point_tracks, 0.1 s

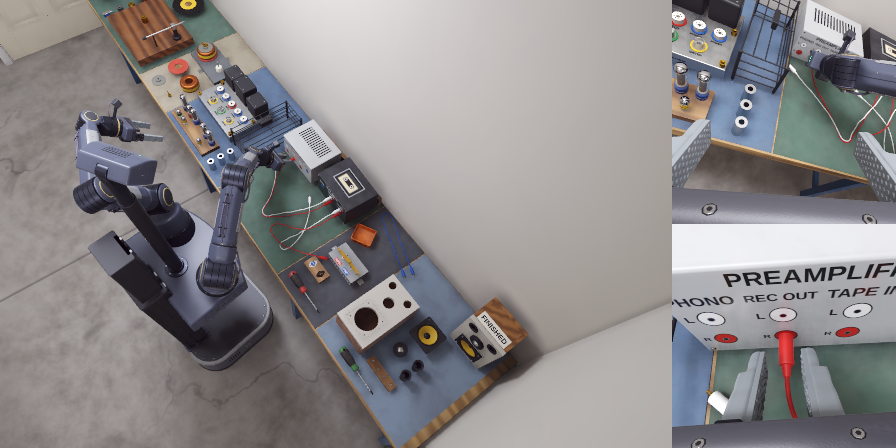R -225 -294 2057, 55 -8 83, 61 72 -33, 25. L -686 -344 1696, 69 -3 72, 63 52 -58, 110. Base. Camera 1779, 4 -45 -89
0: (267.8, 157.2, 1.957)
1: (282.6, 155.0, 2.065)
2: (288.4, 161.7, 2.050)
10: (118.9, 127.0, 1.609)
11: (159.0, 138.3, 1.659)
12: (145.4, 124.2, 1.734)
base: (0.000, 0.000, 0.000)

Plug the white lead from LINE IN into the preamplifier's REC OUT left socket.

0: (264.2, 158.8, 1.942)
1: (276.1, 154.4, 2.054)
2: (284.6, 161.8, 2.038)
10: (118.8, 127.1, 1.609)
11: (159.0, 138.3, 1.659)
12: (145.3, 124.2, 1.733)
